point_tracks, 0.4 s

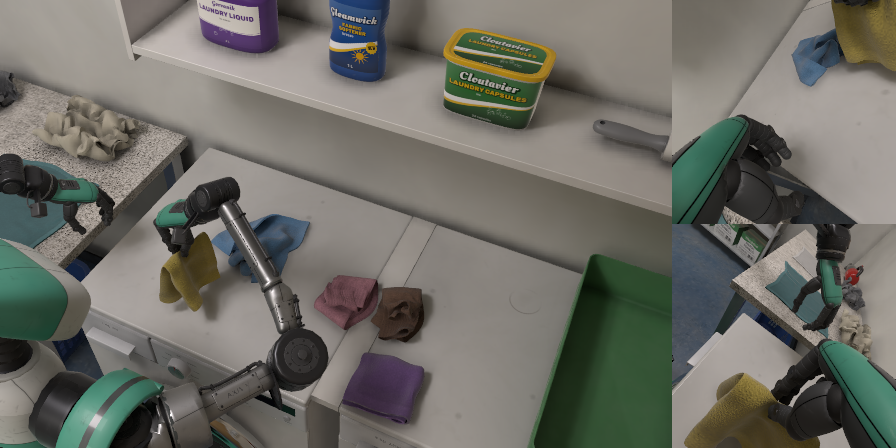R -322 51 1402, -4 68 74, -90 -34 26, 2, tips 15 33 125, 22 49 125, 7 51 126, -12 47 122, -27 49 109. L -533 1 1515, 3 68 74, -85 41 -33, 38, tips 15 -20 124, 21 -73 125, 4 -73 125, -13 -74 122, -27 -76 109. Base. Camera 2066, 0 -69 -72
0: (169.0, 207.3, 1.314)
1: (181.6, 250.1, 1.399)
2: (172.5, 246.3, 1.405)
3: (0.015, 0.033, 0.125)
4: (0.022, 0.049, 0.125)
5: (0.007, 0.051, 0.126)
6: (-0.012, 0.047, 0.122)
7: (-0.027, 0.049, 0.109)
10: (76.0, 184.1, 1.427)
11: (80.2, 228.6, 1.506)
12: (105.6, 218.0, 1.525)
13: (0.015, -0.020, 0.124)
14: (0.021, -0.073, 0.125)
15: (0.004, -0.073, 0.125)
16: (-0.013, -0.074, 0.122)
17: (-0.027, -0.076, 0.109)
base: (0.000, 0.000, 0.000)

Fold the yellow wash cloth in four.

0: (194.4, 219.5, 1.291)
1: (205.3, 262.1, 1.377)
2: (196.7, 258.5, 1.382)
3: (0.020, 0.072, 0.105)
4: (0.018, 0.027, 0.114)
5: (0.005, 0.038, 0.119)
10: (76.0, 184.3, 1.427)
11: (80.1, 228.7, 1.505)
12: (105.6, 218.0, 1.525)
14: (0.021, -0.074, 0.125)
16: (-0.013, -0.073, 0.122)
